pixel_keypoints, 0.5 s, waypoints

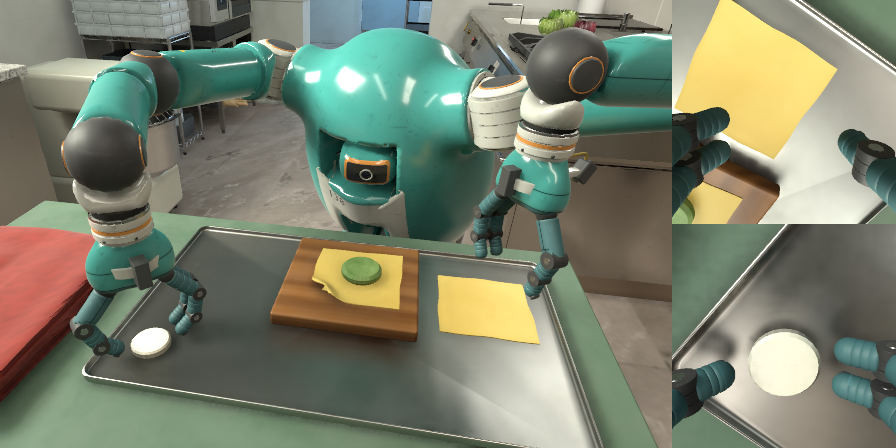R -226 137 569, -2 87 50, 79 -29 54, 57, tips 0 -38 135, 12 37 137, -12 36 137. L 214 50 576, -4 86 51, 33 49 -81, 68, tips 0 43 146, 12 -42 146, -12 -42 147. Camera 427, 2 -86 -50

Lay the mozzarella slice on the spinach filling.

R296555512t500500500i500500500m500500500 L732432477740597484671542473t500500500i500500500m500500500
